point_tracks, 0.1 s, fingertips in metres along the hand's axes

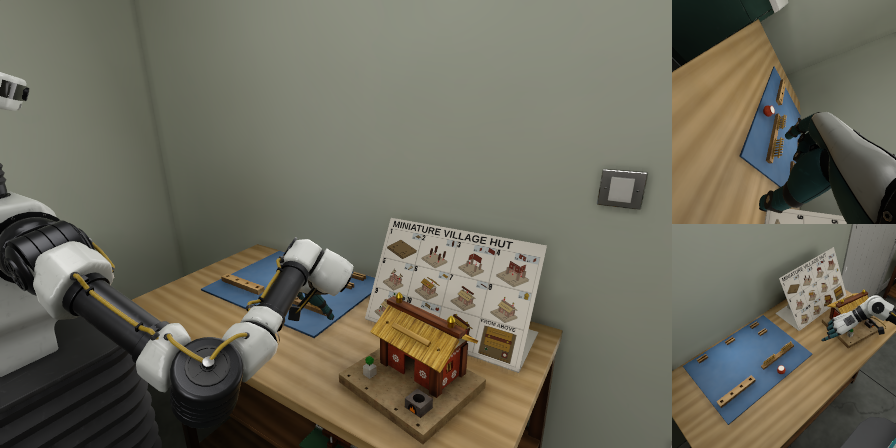R -52 196 1016, 23 66 72, -74 -36 56, 58, tips 15 -3 125, 15 96 126, 6 44 74, -10 41 66, -22 39 60. Base. Camera 665, -5 -94 -33
0: (299.2, 276.1, 0.930)
1: (325.4, 311.8, 0.994)
2: (302.3, 296.7, 1.038)
3 thumb: (0.015, -0.003, 0.125)
4 index: (0.015, 0.096, 0.126)
5 middle: (0.006, 0.044, 0.074)
6 ring: (-0.010, 0.041, 0.066)
7 little: (-0.022, 0.039, 0.060)
base: (0.000, 0.000, 0.000)

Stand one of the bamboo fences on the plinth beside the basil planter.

0: (297.1, 274.8, 0.931)
1: (323.6, 310.5, 0.996)
2: (300.6, 295.6, 1.040)
5 middle: (0.007, 0.043, 0.073)
7 little: (-0.021, 0.039, 0.060)
base: (-0.002, 0.017, -0.002)
